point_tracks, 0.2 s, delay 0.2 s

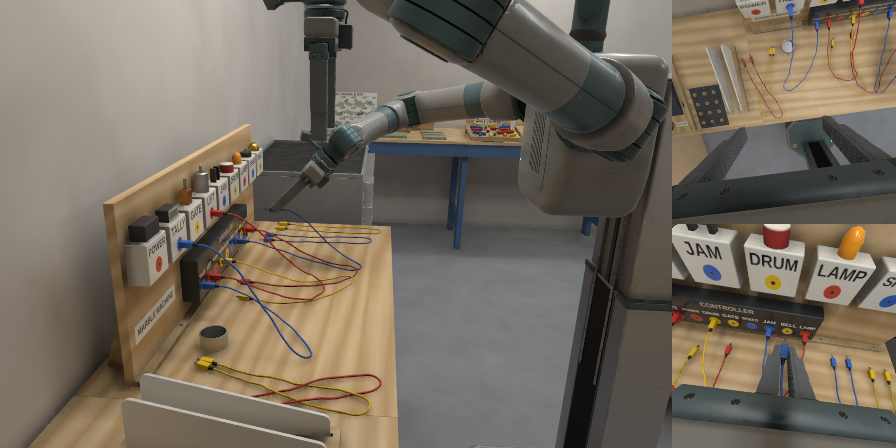R -159 -49 1467, -71 64 27, 8 -31 95, 12. L -20 -160 886, -1 95 31, 8 -31 95, 128. Base. Camera 583, 1 -95 -31
0: (307.4, 175.6, 1.434)
1: (275.5, 206.7, 1.452)
2: (277.6, 203.4, 1.482)
10: (323.1, 49.0, 0.848)
11: (327.1, 119.7, 0.956)
12: (317.7, 132.4, 0.816)
base: (0.000, 0.000, 0.000)

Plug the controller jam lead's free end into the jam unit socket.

0: (299.8, 165.6, 1.318)
1: (265.8, 198.9, 1.342)
2: (267.5, 196.8, 1.361)
10: (323.3, 48.9, 0.848)
11: (327.3, 119.6, 0.956)
12: (317.8, 132.3, 0.816)
